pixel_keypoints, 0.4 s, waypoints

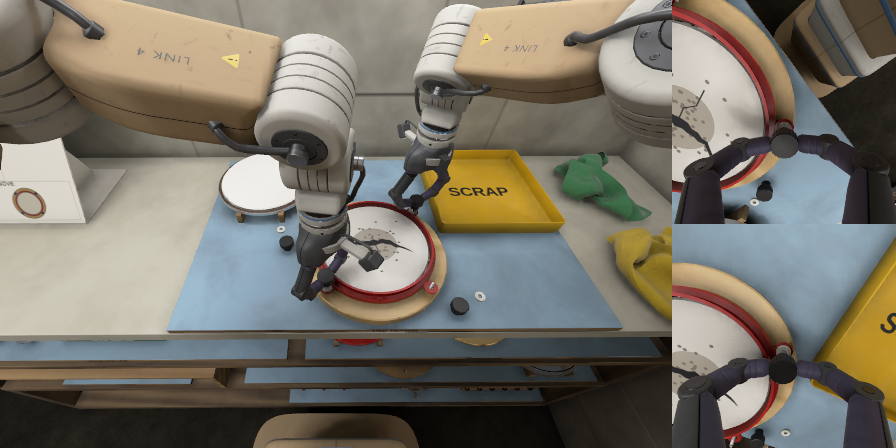R 160 -42 578, 0 66 75, 90 -33 28, 22, tips 0 -21 130, 0 18 130. L -16 90 464, 0 66 75, -60 61 -53, 21, tips 0 20 130, 0 -18 130. Base. Head 0 49. Camera 484, 0 -66 -75

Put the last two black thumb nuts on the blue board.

R626395442598475458611472445t500504499i500494498 L474509451472586479488580442t500493497i500512495 B500500500 E501500
